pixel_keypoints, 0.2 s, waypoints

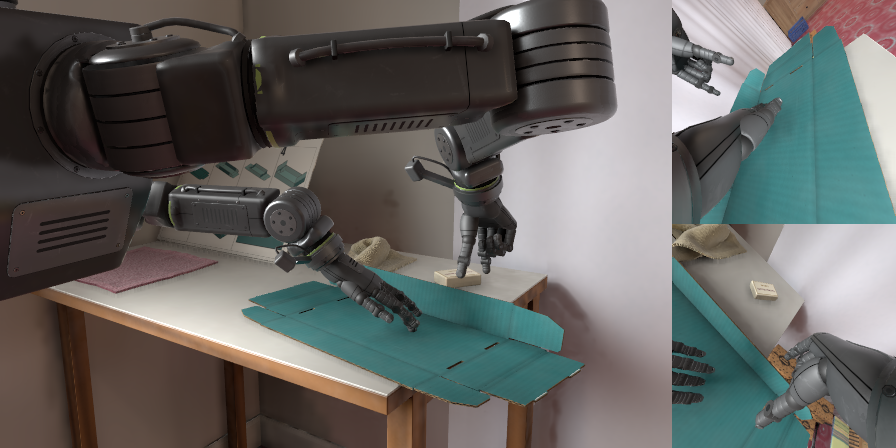R 199 63 864, -10 99 8, 60 -1 80, 54, tips 13 -6 104, 13 83 106, 5 37 63, -8 34 56, -18 33 50. L 38 158 903, 6 96 28, -97 -1 22, 18, tips 46 -87 62, 23 -121 81, 3 -114 99, -15 -121 82, -33 -103 72. Base. Camera 1082, -1 -98 -20

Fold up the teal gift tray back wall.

R645449466628583481647568478t500503501i500497501m500500499r500501500l500500500 L522532500512644500534646502t500500500i501500501m499505502l500500499 B500500500
